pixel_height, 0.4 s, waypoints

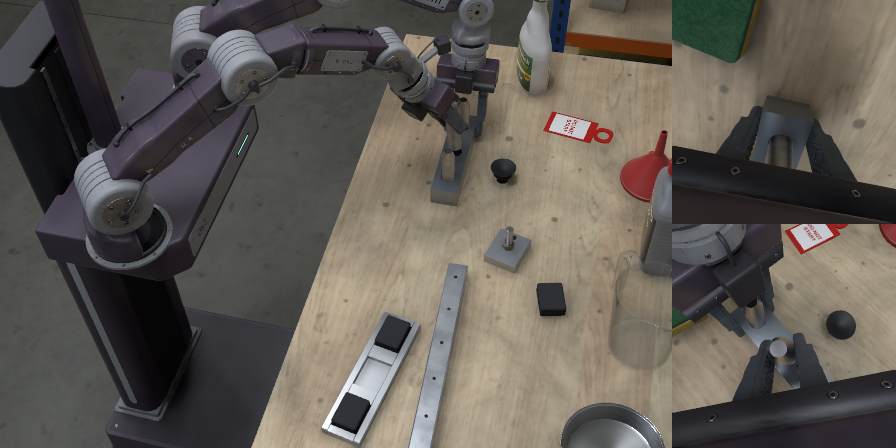R 129 1216 1276, 46 86 24, 68 -17 -71, 24. L 158 1295 1349, -5 98 -17, 96 0 -28, 50. Camera 1321, -6 76 65, 100 7 0

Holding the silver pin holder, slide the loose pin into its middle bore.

R453122105500500499488 L462125026500500500487
